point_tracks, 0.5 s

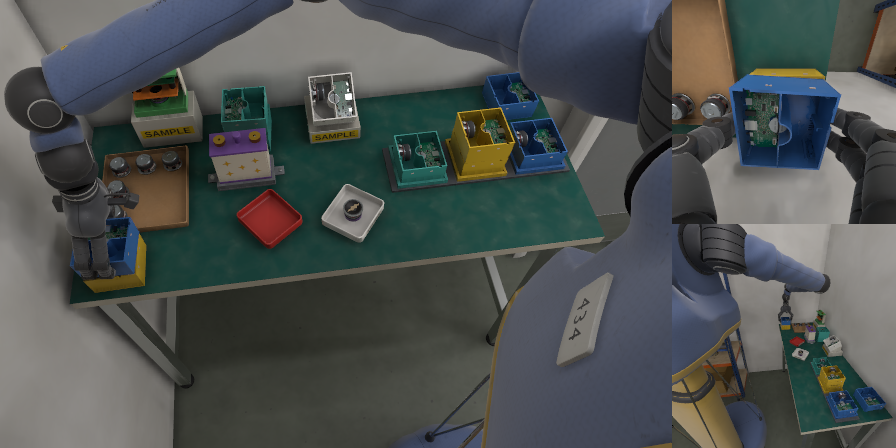R -443 38 1018, -14 52 84, 9 85 -52, 95, tips 0 -60 177, 15 57 178, -15 57 178. Base. Camera 980, -1 -52 -85
0: (88.1, 208.6, 0.917)
1: (107.5, 217.5, 1.048)
2: (99.3, 269.9, 0.989)
3: (0.000, -0.060, 0.177)
4: (0.015, 0.057, 0.178)
5: (-0.015, 0.057, 0.178)
base: (0.000, 0.000, 0.000)

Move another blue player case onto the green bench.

0: (88.5, 205.3, 0.909)
1: (107.3, 218.5, 1.035)
2: (100.4, 263.1, 0.984)
3: (0.000, -0.047, 0.177)
4: (0.015, 0.044, 0.178)
5: (-0.015, 0.044, 0.178)
